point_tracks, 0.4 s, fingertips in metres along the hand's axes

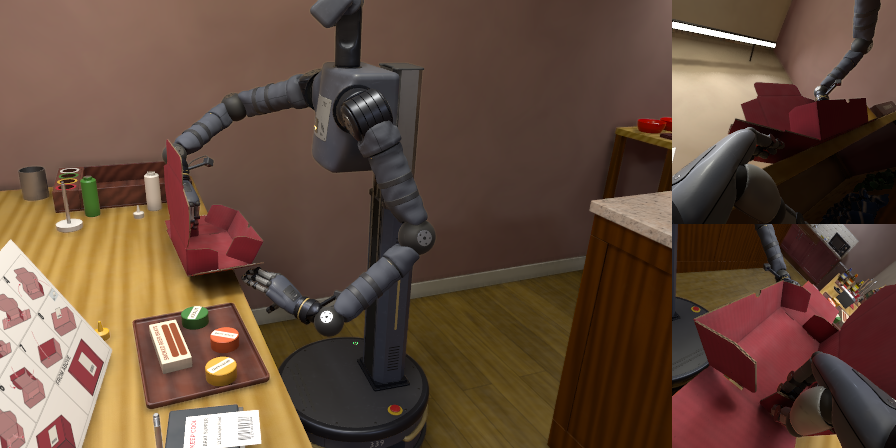R -440 3 1733, -4 93 36, 50 34 -80, 1, tips 15 36 124, 21 52 126, 4 53 125, -13 48 121, -27 49 109. L -199 179 1499, -75 20 63, 41 89 22, 96, tips 15 10 124, 21 -103 125, 4 -104 125, -13 -105 122, -28 -103 103. Base. Camera 1480, 2 -93 -37
0: (189.4, 186.7, 1.690)
1: (190.5, 222.9, 1.742)
2: (192.4, 225.2, 1.725)
3 thumb: (0.015, 0.036, 0.124)
4 index: (0.021, 0.052, 0.126)
5 middle: (0.004, 0.053, 0.125)
6 ring: (-0.013, 0.048, 0.121)
7 little: (-0.027, 0.049, 0.109)
10: (291.9, 284.8, 1.424)
11: (269.5, 309.2, 1.512)
12: (250.3, 271.6, 1.487)
13 thumb: (0.015, 0.010, 0.124)
14 index: (0.021, -0.103, 0.125)
15 middle: (0.004, -0.104, 0.125)
16 ring: (-0.013, -0.105, 0.122)
17 little: (-0.028, -0.103, 0.103)
base: (0.000, 0.000, 0.000)

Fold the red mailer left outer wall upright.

0: (188.2, 197.9, 1.700)
1: (192.0, 233.2, 1.755)
2: (194.0, 235.4, 1.740)
3 thumb: (0.015, 0.041, 0.123)
4 index: (0.020, 0.048, 0.124)
6 ring: (-0.013, 0.047, 0.121)
7 little: (-0.027, 0.050, 0.109)
10: (291.6, 284.8, 1.424)
11: (269.2, 309.3, 1.512)
12: (250.0, 271.7, 1.487)
13 thumb: (0.015, 0.009, 0.123)
16 ring: (-0.012, -0.105, 0.122)
